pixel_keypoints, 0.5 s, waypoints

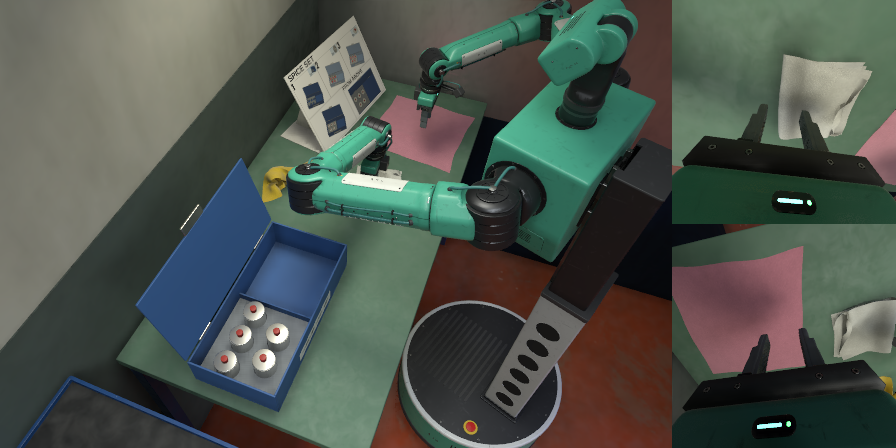R 288 -337 1716, 1 62 78, -37 73 -58, 42. L 112 -130 1649, 1 61 79, 34 -75 58, 46. Base. Camera 2135, -1 -62 -78

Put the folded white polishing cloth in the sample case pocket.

R593297500 L536416531537441531533464532 B500500500
